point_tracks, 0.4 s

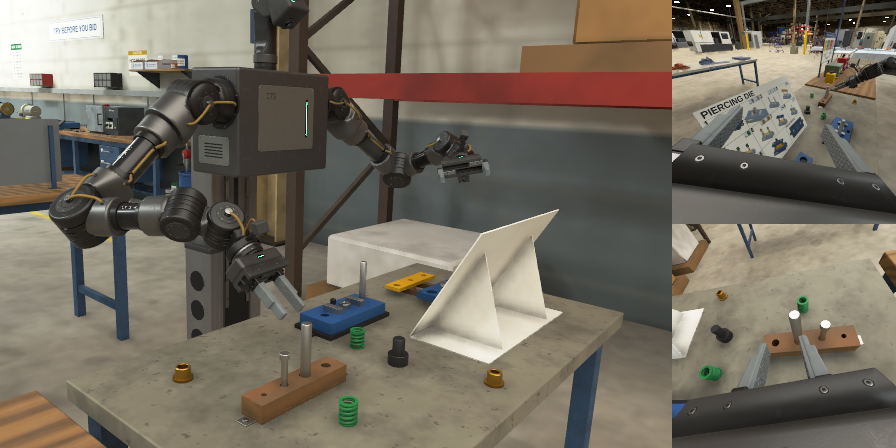R -85 153 1047, 63 72 -30, -56 15 -81, 41. L 353 -134 1577, -12 35 -93, -97 15 18, 110. Camera 506, 4 -98 -21
0: (249.4, 258.5, 1.083)
1: (298.4, 302.4, 1.072)
2: (277.3, 311.5, 1.022)
10: (460.2, 163.1, 1.689)
11: (439.9, 178.1, 1.589)
12: (487.9, 170.2, 1.565)

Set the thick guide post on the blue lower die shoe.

0: (252.8, 269.6, 1.058)
1: (301.9, 315.8, 1.043)
2: (279.3, 325.2, 0.995)
10: (460.2, 163.1, 1.689)
11: (440.0, 178.1, 1.589)
12: (488.0, 170.3, 1.566)
